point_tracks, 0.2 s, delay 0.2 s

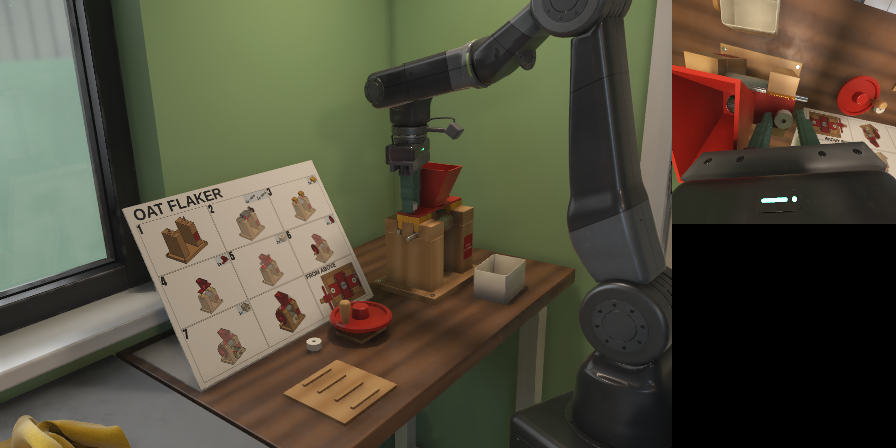R 145 -40 1173, 5 95 30, -40 29 -87, 33. Base. Camera 503, -5 -95 -30
0: (409.2, 140.7, 1.138)
1: (413.7, 198.7, 1.196)
2: (405.7, 205.9, 1.150)
base: (0.000, 0.000, 0.000)

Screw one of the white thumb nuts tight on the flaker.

0: (409.0, 140.9, 1.138)
1: (402.1, 199.5, 1.196)
2: (417.9, 205.2, 1.151)
